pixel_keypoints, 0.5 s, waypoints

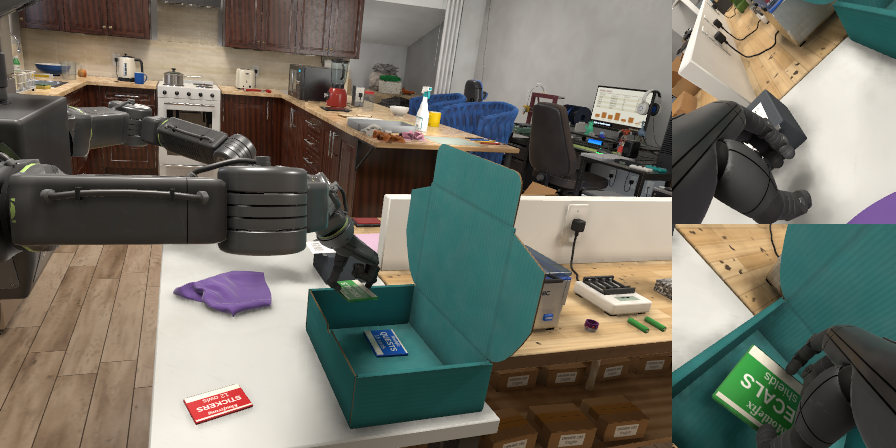R 31 117 929, -9 95 31, 90 -6 43, 33, tips 13 9 96, 13 71 98, 5 38 54, -8 35 48, -18 34 44. L -129 24 1137, -7 95 32, -96 2 -29, 30, tips 13 -18 104, 18 -61 106, 4 -61 105, -11 -61 102, -23 -63 91. Base. Camera 1302, 9 -95 -31

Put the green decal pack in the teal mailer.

R556521521537612525561609517t500502500i500498500m500500500r500499500l500500500 L442436505431514505450513504t500500500i500501500m500500500r500500500l500500500 B500500500
